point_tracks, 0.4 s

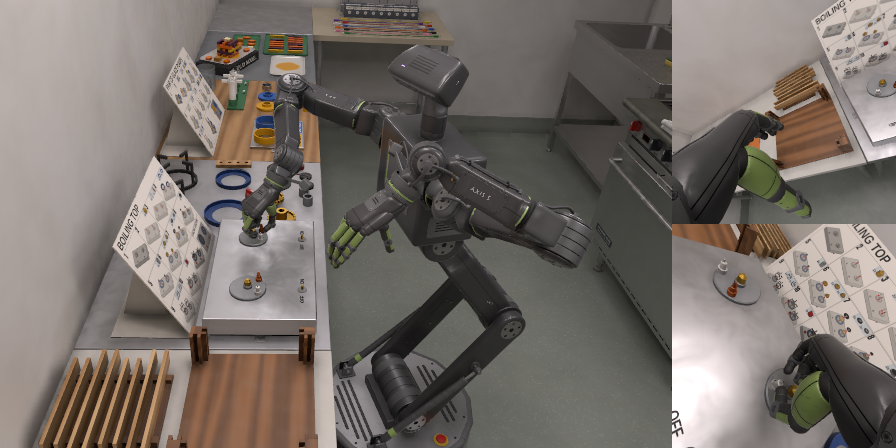R -207 28 1700, -5 83 55, -76 32 -56, 8, tips 18 30 107, 18 64 108, 6 43 73, -10 41 64, -22 40 57. L 50 53 1211, -5 83 55, 95 -12 27, 96, tips 15 12 123, 21 -106 124, 4 -106 125, -13 -107 122, -28 -104 102. Base. Camera 1060, 5 -83 -55
0: (258.3, 195.7, 1.633)
1: (263.3, 231.6, 1.708)
2: (254.7, 235.1, 1.692)
3: (0.018, 0.030, 0.107)
4: (0.018, 0.064, 0.108)
5: (0.006, 0.043, 0.073)
6: (-0.010, 0.041, 0.064)
7: (-0.022, 0.040, 0.057)
10: (365.5, 197.5, 1.145)
11: (388.4, 246.4, 1.227)
12: (332.1, 254.3, 1.195)
13: (0.015, 0.012, 0.123)
14: (0.021, -0.106, 0.124)
15: (0.004, -0.106, 0.125)
16: (-0.013, -0.107, 0.122)
17: (-0.028, -0.104, 0.102)
base: (0.000, 0.000, 0.000)

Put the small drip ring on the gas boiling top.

0: (258.1, 193.4, 1.629)
1: (263.2, 229.5, 1.703)
2: (254.6, 232.9, 1.688)
5: (0.006, 0.043, 0.075)
6: (-0.010, 0.041, 0.066)
7: (-0.021, 0.039, 0.060)
10: (365.6, 197.5, 1.145)
11: (388.5, 246.4, 1.227)
12: (332.1, 254.3, 1.195)
